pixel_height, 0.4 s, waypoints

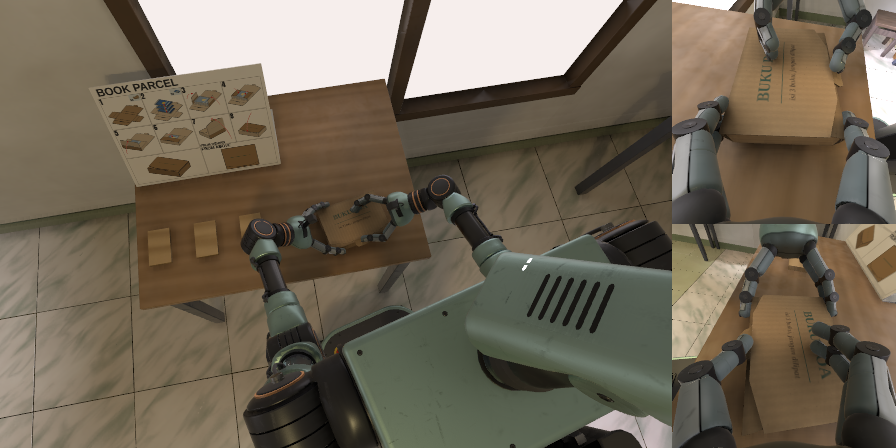R 85 1096 371, -85 49 -18, -29 -16 94, 65, tips 0 -44 146, 12 38 146, -12 38 146. L 3 1119 362, 74 60 30, 37 1 -93, 122, tips 0 71 146, 12 -67 148, -12 -69 147. Base. Camera 1151, 1 95 32, 100 -2 0

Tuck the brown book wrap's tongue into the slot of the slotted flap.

R365225053501500499499t500504500i500502500m500502500 L330228031500500500485t500492502i500512503m500507502 B500500500
